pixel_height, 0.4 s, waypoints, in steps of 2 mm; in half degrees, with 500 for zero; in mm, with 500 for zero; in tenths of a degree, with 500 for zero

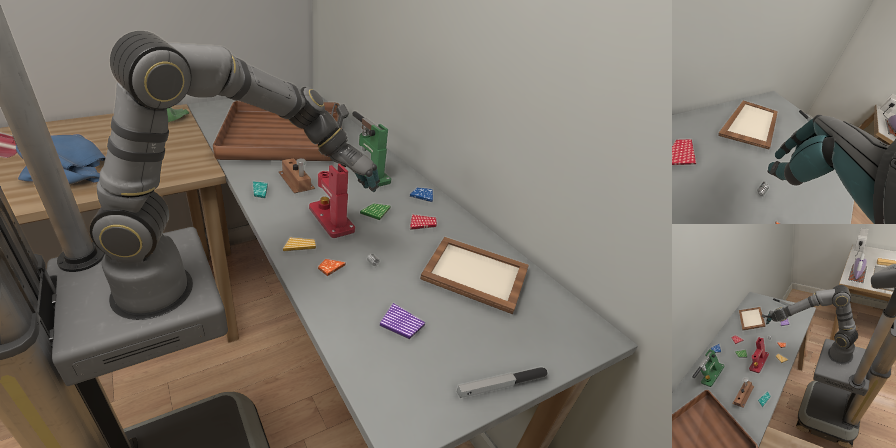R 85 477 811, 31 91 28, 68 -1 -73, 2, tips 13 29 104, 14 49 105, 5 36 61. Base. Camera 1473, 2 58 81, 100 -3 0

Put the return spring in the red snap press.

R356207474463455505520t500487500i500514500m500500501 B500500500
